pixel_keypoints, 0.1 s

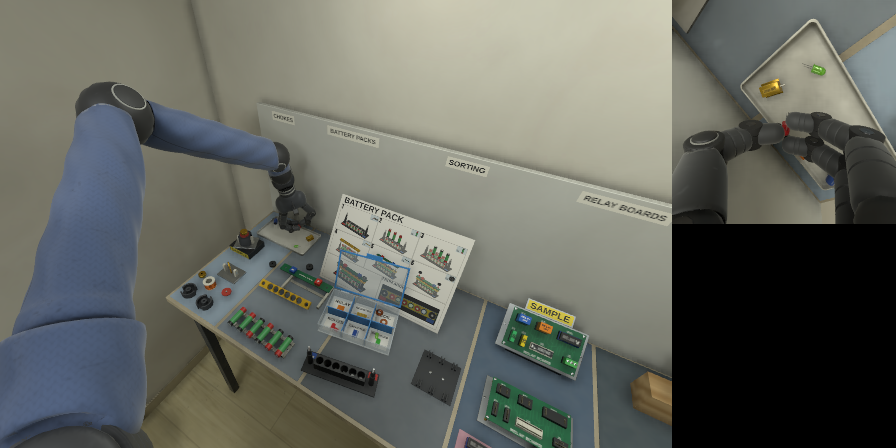R -142 8 1217, 16 67 72, -94 33 -10, 0, tips 0 -11 158, 15 11 160, -15 8 159. Base. Camera 845, 1 -76 -65

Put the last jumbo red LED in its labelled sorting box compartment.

R455469500466500500461503500t500500500i500500500m500500500 B500500500
